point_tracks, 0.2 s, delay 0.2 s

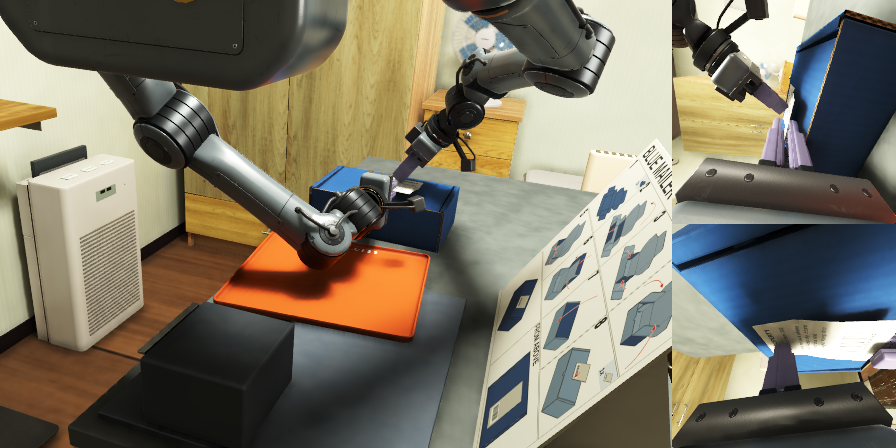R 138 -106 1256, -52 57 64, -46 45 -77, 0. L 103 -70 1161, 35 -26 90, -10 95 31, 8. Base. Camera 1403, 7 -92 -38
0: (434.8, 135.9, 1.179)
1: (401.5, 171.6, 1.264)
2: (398.0, 175.2, 1.248)
10: (369.5, 201.2, 1.052)
11: (386.3, 194.5, 1.165)
12: (388.2, 180.7, 1.156)
base: (0.000, 0.000, 0.000)

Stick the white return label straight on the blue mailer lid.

0: (434.1, 138.8, 1.181)
1: (401.1, 174.3, 1.265)
2: (397.5, 178.0, 1.250)
10: (367.2, 202.2, 1.043)
11: (384.6, 196.3, 1.156)
12: (386.7, 180.5, 1.146)
